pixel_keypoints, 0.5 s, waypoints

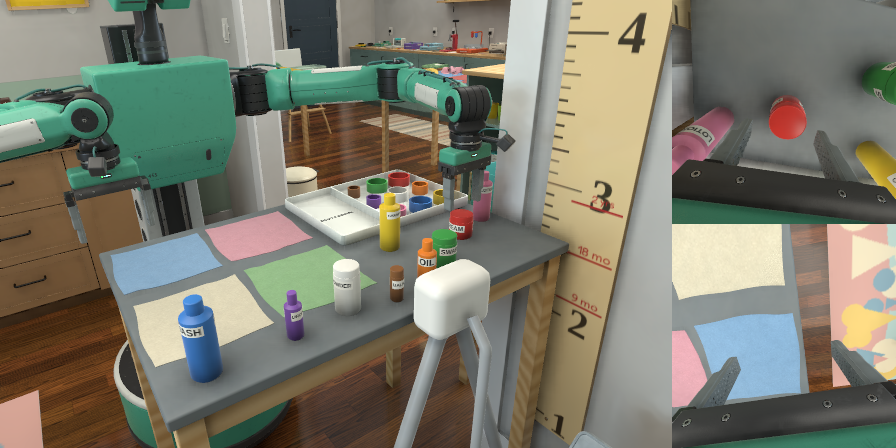R -409 6 907, 5 91 41, -83 26 -49, 110. L 280 -53 1068, 5 91 41, -83 27 -49, 75. Base. Camera 489, -5 -91 -41

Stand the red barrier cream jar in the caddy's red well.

R267411500317490500245517500 L625411513 B500500500
